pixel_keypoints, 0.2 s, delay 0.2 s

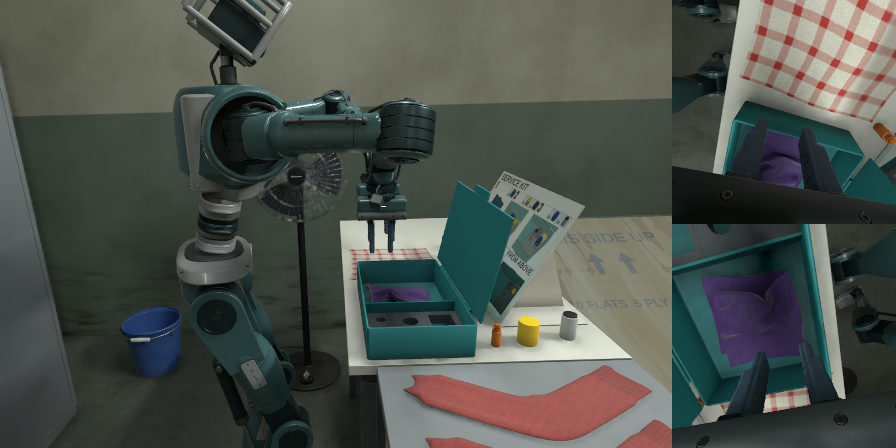R 107 55 1040, 3 95 30, -100 3 1, 32. L 114 15 1172, 4 98 19, 100 -5 8, 32. Base. Camera 1309, -3 -96 -28

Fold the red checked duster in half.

R551444561563513558539514560 L550425568560487571539486577 B500500500
